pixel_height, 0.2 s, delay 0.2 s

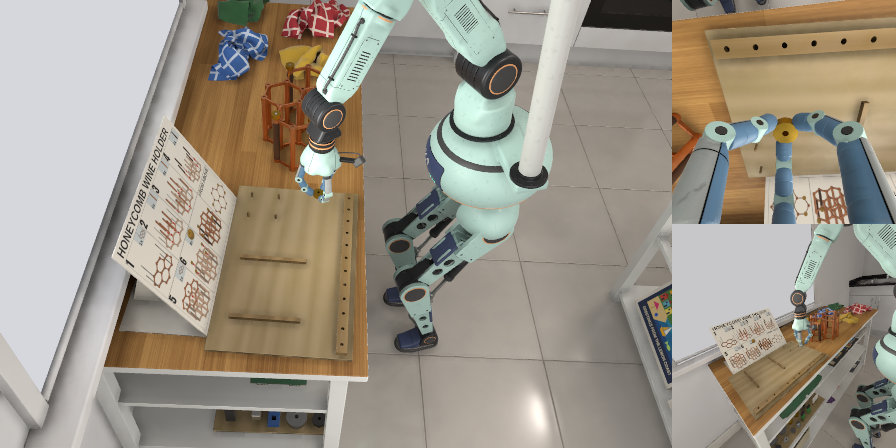R 19 1078 1056, -1 100 0, -59 -1 -81, 20, tips 0 -17 146, 16 9 146, -16 9 146. Base. Camera 1189, 4 75 66, 100 -6 0

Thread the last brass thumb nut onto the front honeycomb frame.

R320151178501473500485t500509496i490494495m511495495 B500500500
